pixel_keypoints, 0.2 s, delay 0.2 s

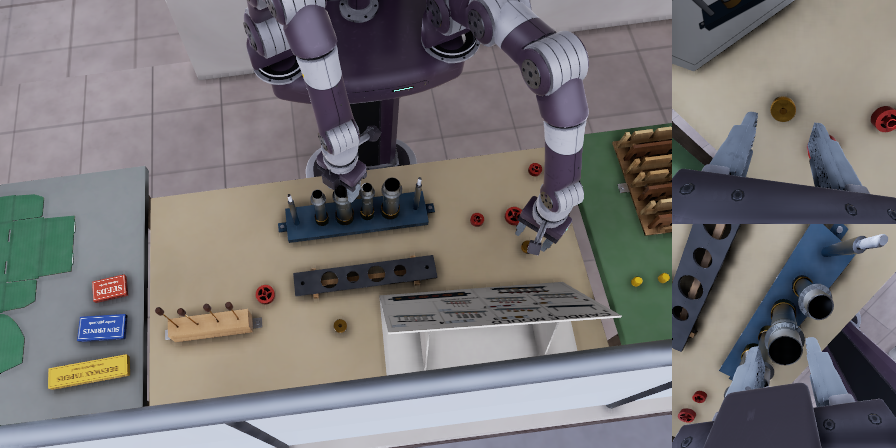R 16 -79 1338, 5 40 92, -79 -55 28, 46. L 449 29 1386, 5 40 92, -79 -55 28, 54. Base. Camera 2162, -5 -40 -91

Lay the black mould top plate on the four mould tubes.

R511429456528493453498444466 L709485500 B500500500
